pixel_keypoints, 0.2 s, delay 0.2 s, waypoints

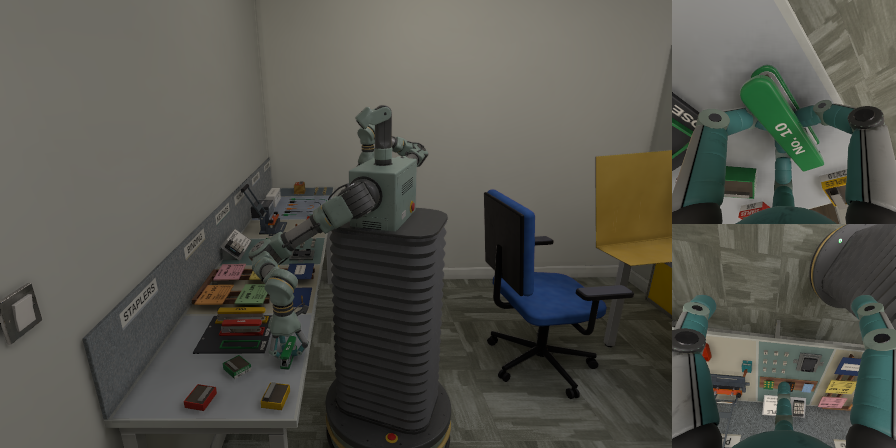R 155 -201 2051, 4 94 33, -42 31 -85, 142, tips 0 -82 147, 71 41 147, -71 41 147. L -148 395 1285, 3 94 33, 99 2 -15, 13, tips 0 20 132, 10 -7 131, -9 -6 131. Base. Camera 799, -3 -94 -33

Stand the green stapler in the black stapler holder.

R531399500537431500525442500 L447638499453690500446689498t500496498i498503499m503503498 B500500500
